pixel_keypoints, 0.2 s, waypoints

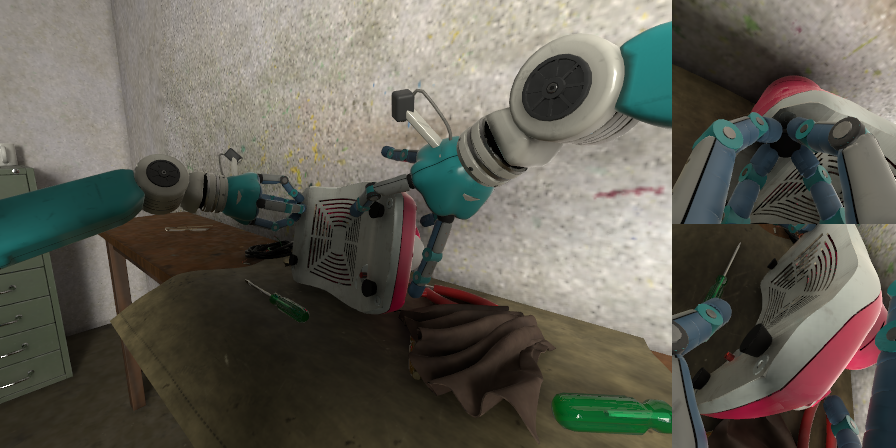R 73 -11 406, -47 38 80, 88 11 46, 92, tips 0 -53 123, 89 0 115, 0 53 123, -96 0 109. L -71 -32 584, 84 11 53, 21 -97 -14, 14, tips 0 13 123, 11 0 122, 0 -15 123, -17 0 122. Head 44 12. Camera 234, 0 -98 -21

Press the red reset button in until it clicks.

R687360349543443377624467399t500500500i504500496m500500500r501500500 L391456500461463501458480498t500484491i480501487m500523486r520501489 E500500
